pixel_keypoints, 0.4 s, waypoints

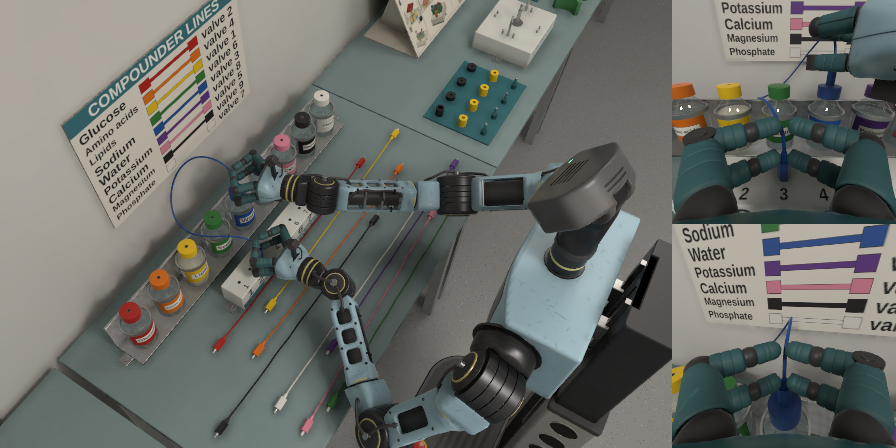R -239 -112 1388, -95 -23 19, 30 -78 55, 3, tips 19 -10 108, 19 9 108, -19 10 108, -19 -11 109. L -183 40 1385, -85 -42 32, 52 -70 48, 4, tips 19 11 109, 19 -10 109, -19 -11 108, -19 11 108. Base. Camera 1281, 1 -56 -83

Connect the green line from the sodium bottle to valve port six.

R489447479435450482439431485t500495501i500506501m500506501r500495501 L489571461450527476441542471t500504500i500496500m500496501r500503501 B500500500
